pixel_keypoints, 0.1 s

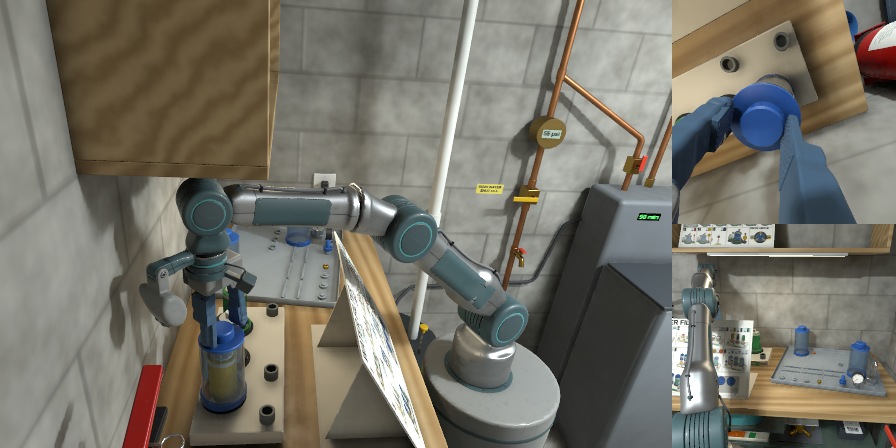R -217 196 795, -7 90 42, -57 31 -76, 53. Base. Camera 720, 7 -90 -42

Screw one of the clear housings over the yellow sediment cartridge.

R373579499391651499358684498 B500500500
